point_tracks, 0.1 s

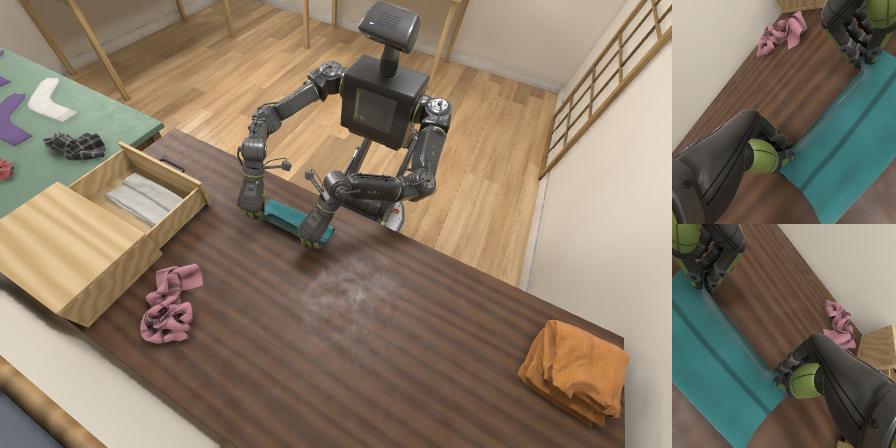R -253 -32 1006, -3 49 87, -17 86 -49, 0, tips 16 39 125, 21 54 127, 3 49 126, -13 47 121, -28 49 109. L -80 47 963, 1 51 86, 72 -60 35, 0, tips 17 -41 125, 22 -54 127, 3 -51 125, -13 -47 122, -28 -49 109. Base. Camera 886, 5 -56 -83
0: (252.6, 192.9, 0.901)
1: (260.8, 211.0, 1.011)
2: (259.1, 216.0, 1.001)
3: (0.016, 0.039, 0.125)
4: (0.021, 0.054, 0.127)
5: (0.003, 0.049, 0.126)
6: (-0.013, 0.047, 0.121)
7: (-0.028, 0.049, 0.109)
10: (306.8, 217.9, 0.859)
11: (312.6, 235.6, 0.966)
12: (307.9, 239.5, 0.959)
13: (0.017, -0.041, 0.125)
14: (0.022, -0.054, 0.127)
15: (0.003, -0.051, 0.125)
16: (-0.013, -0.047, 0.122)
17: (-0.028, -0.049, 0.109)
base: (0.000, 0.000, 0.000)

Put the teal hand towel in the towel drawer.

0: (253.9, 185.3, 0.886)
1: (261.8, 205.1, 0.994)
2: (260.0, 210.0, 0.984)
3: (0.022, 0.083, 0.099)
4: (0.018, 0.026, 0.112)
5: (0.006, 0.034, 0.118)
10: (309.3, 211.4, 0.841)
11: (314.4, 230.6, 0.947)
12: (309.6, 234.4, 0.939)
13: (0.021, -0.083, 0.099)
14: (0.018, -0.026, 0.112)
15: (0.005, -0.039, 0.118)
17: (-0.028, -0.050, 0.109)
